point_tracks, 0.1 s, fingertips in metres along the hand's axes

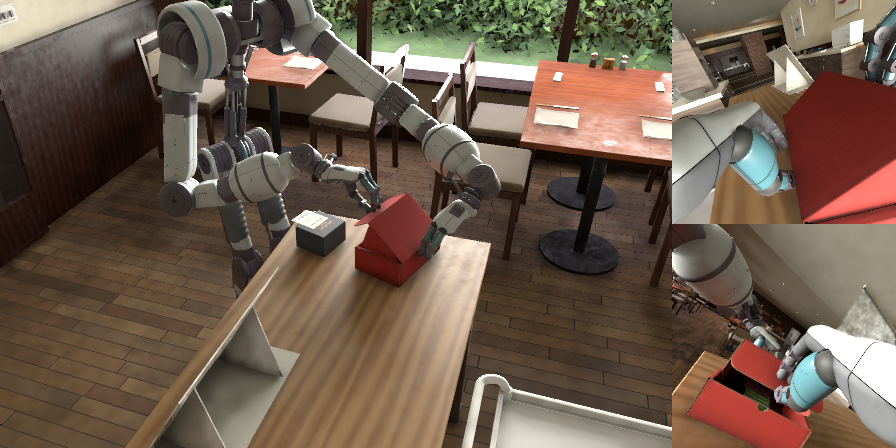R 107 -55 1840, 52 85 9, 60 -28 -75, 13, tips 21 41 153, 29 74 154, 6 75 154. L 274 74 1796, -38 79 48, 50 -27 83, 40, tips 21 -28 153, 29 -88 155, 5 -89 155. Base. Camera 1111, -1 -84 -54
0: (349.8, 170.7, 1.829)
1: (366.9, 206.5, 1.853)
2: (373.9, 203.1, 1.828)
3 thumb: (0.021, 0.041, 0.153)
4 index: (0.029, 0.074, 0.154)
5 middle: (0.006, 0.075, 0.154)
10: (447.1, 215.5, 1.738)
11: (431.9, 245.1, 1.821)
12: (424.3, 251.2, 1.771)
13 thumb: (0.021, -0.028, 0.153)
14 index: (0.029, -0.088, 0.155)
15 middle: (0.005, -0.089, 0.155)
base: (0.000, 0.000, 0.000)

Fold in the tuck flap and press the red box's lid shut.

0: (350.2, 171.2, 1.829)
1: (367.4, 207.0, 1.852)
2: (374.2, 203.8, 1.828)
3 thumb: (0.021, 0.043, 0.153)
4 index: (0.030, 0.075, 0.155)
5 middle: (0.006, 0.074, 0.154)
10: (446.9, 215.9, 1.739)
11: (431.6, 245.3, 1.821)
12: (424.0, 251.5, 1.772)
14 index: (0.030, -0.087, 0.154)
